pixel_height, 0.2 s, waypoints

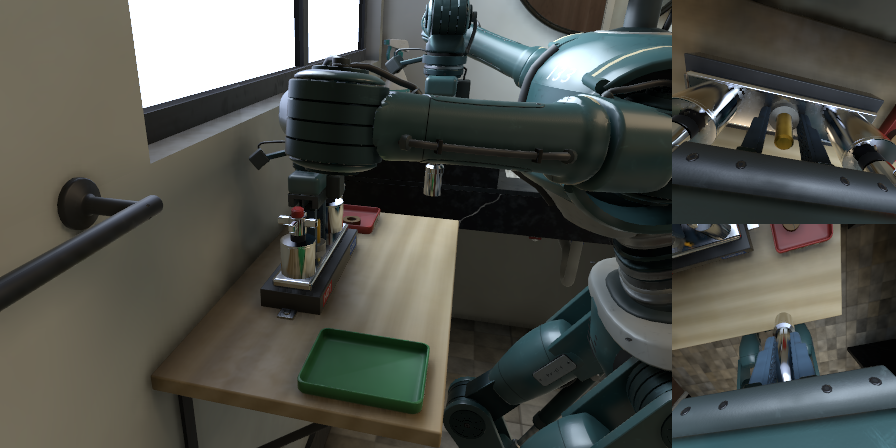R 176 207 846, 0 100 0, 24 0 97, 18. L -31 333 734, 1 100 -1, 25 0 97, 35. Base. Camera 392, 0 38 92, 100 -1 0

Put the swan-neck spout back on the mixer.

R435146185500501499482 L313239058501498500511 B500500500
